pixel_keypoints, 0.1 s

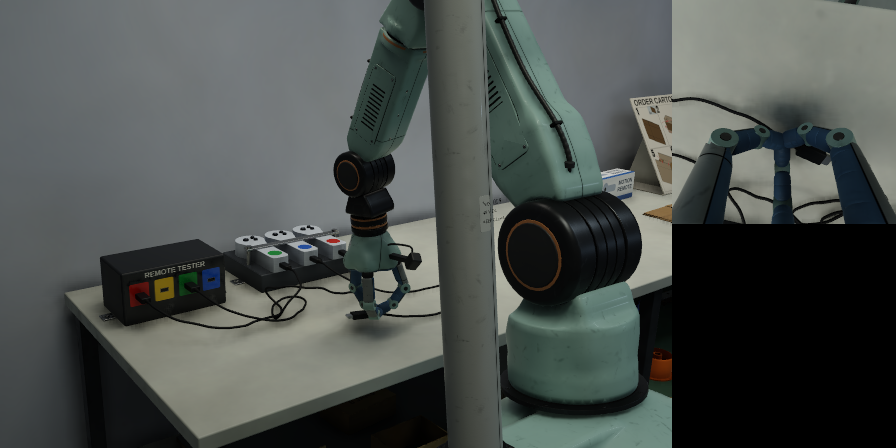R 70 152 1242, 10 95 31, -97 17 -20, 0, tips 0 -6 132, 7 2 133, -7 1 133. Base. Camera 525, 1 -96 -29

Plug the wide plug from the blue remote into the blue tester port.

R523525491545623489515630490t500521479i470484462m530486462 B500500500
